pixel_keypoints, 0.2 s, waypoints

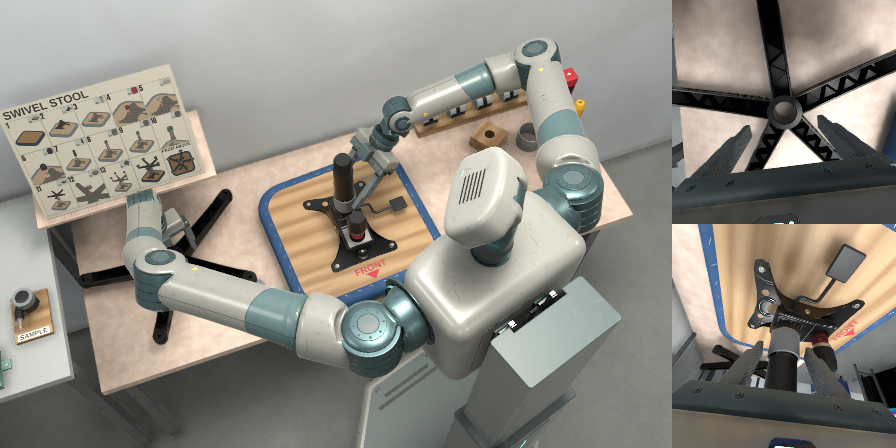R 31 -81 1892, -47 70 54, 56 71 -43, 76. L -434 88 1918, 4 49 87, 81 -52 26, 122. Base. Camera 1784, -4 -49 -87

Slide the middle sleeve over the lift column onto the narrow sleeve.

R539382484510416492532454491 L324516500 B500500500
